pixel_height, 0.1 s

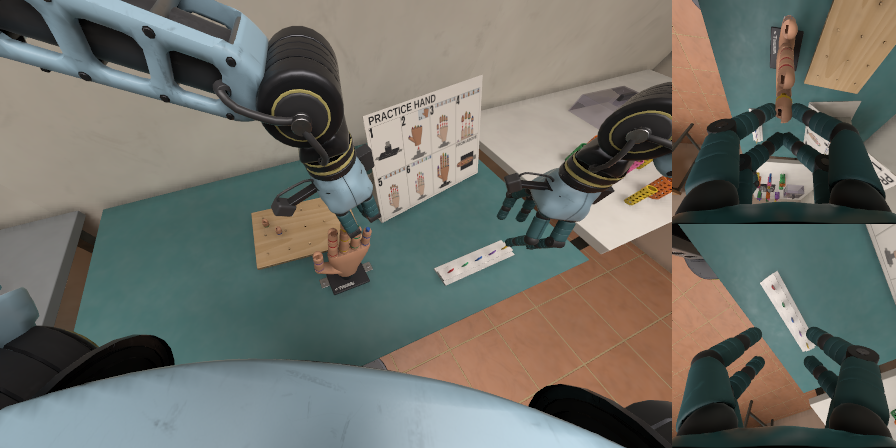R 350 365 232, 0 100 0, 14 0 99, 45, tips 19 -31 131, 19 31 131, -19 31 131, -19 -31 131. L 31 304 220, 27 96 12, -46 2 89, 11, tips 19 13 130, 19 -14 131, -19 -5 130, -19 4 130. Base. Camera 566, 0 83 55, 100 0 0

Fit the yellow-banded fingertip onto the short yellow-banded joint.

R517228201t500499500i500501500m500501500r500500500 L353217253500500500489t500477488i500537475m500533474r500467473 B500500500
